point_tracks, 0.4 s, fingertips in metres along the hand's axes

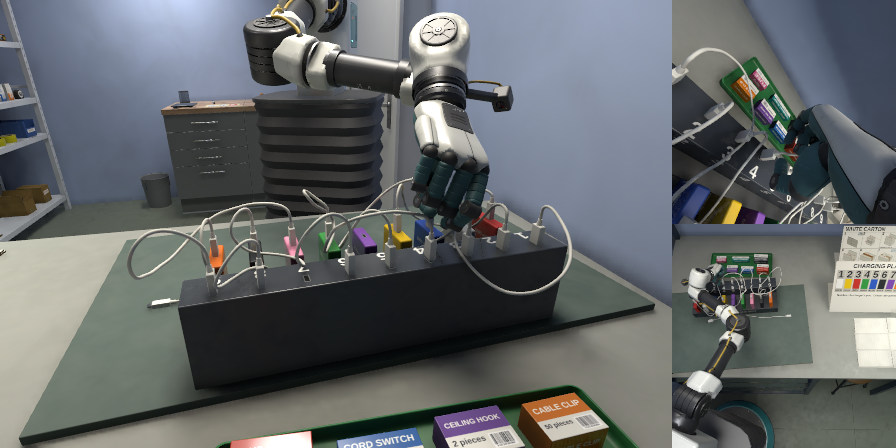R 113 2 455, -30 92 26, 26 34 -90, 11, tips 17 28 106, 18 65 107, 6 43 74, -10 40 66, -21 39 59. Base. Camera 347, -2 -92 -39
0: (472.6, 122.8, 0.423)
1: (426.0, 220.3, 0.469)
2: (439.0, 229.7, 0.441)
3 thumb: (0.017, 0.028, 0.106)
4 index: (0.018, 0.065, 0.107)
5 middle: (0.006, 0.043, 0.074)
6 ring: (-0.010, 0.040, 0.066)
7 little: (-0.021, 0.039, 0.059)
base: (0.000, 0.000, 0.000)

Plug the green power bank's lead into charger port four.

0: (466.3, 137.2, 0.426)
1: (419.9, 232.5, 0.472)
2: (432.6, 242.7, 0.443)
5 middle: (0.006, 0.043, 0.075)
7 little: (-0.020, 0.039, 0.060)
